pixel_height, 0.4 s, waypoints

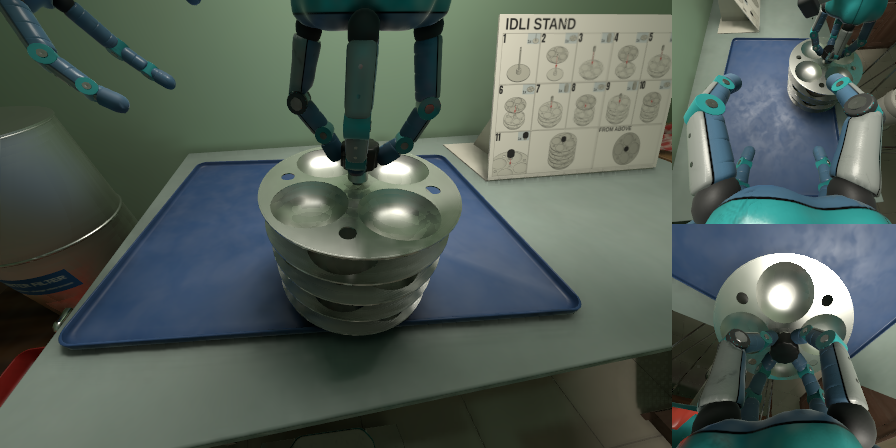R 19 78 178, 1 100 1, 99 0 -14, 25, tips 0 -18 122, 19 0 123, 0 20 122, -19 0 123. L -168 14 263, 78 62 6, 50 -55 -67, 114, tips 0 64 123, 63 0 123, 0 -64 123, -64 0 123. Base. Head -6 42. Camera 256, 0 67 74, 100 0 0

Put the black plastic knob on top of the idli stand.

R357157171500579500486t500521488i470498482m500472482r530498481 L151041242500500500501t500500500i500500500m500500500r500500500 B500500500
